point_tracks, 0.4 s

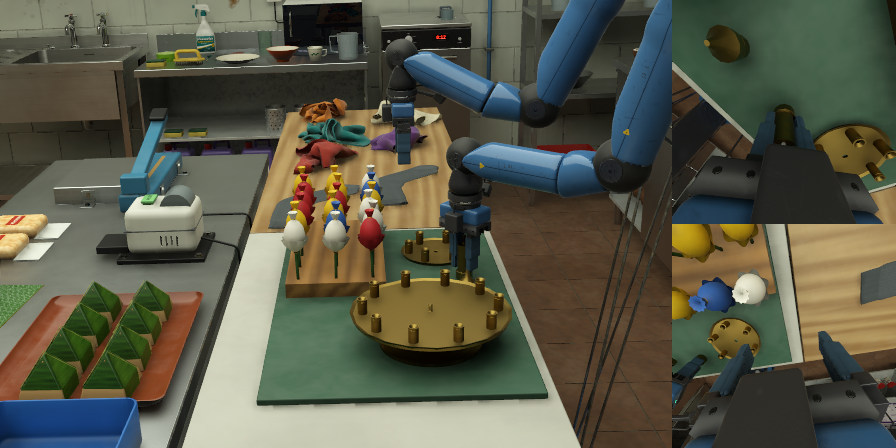R 155 -164 2041, 4 94 34, 2 -34 94, 94. L 263 78 1802, 4 94 33, -69 -21 69, 27. Base. Camera 738, -4 -94 -34
0: (401.2, 100.8, 2.000)
1: (403.2, 158.6, 1.987)
2: (400.6, 145.7, 2.095)
10: (464.1, 205.3, 1.762)
11: (454.7, 258.2, 1.819)
12: (472.8, 263.8, 1.786)
base: (0.000, 0.000, 0.000)

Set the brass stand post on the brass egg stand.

0: (401.3, 100.8, 2.000)
1: (403.3, 158.6, 1.987)
2: (400.7, 145.7, 2.094)
10: (464.2, 195.5, 1.754)
11: (459.9, 250.5, 1.801)
12: (467.8, 252.8, 1.787)
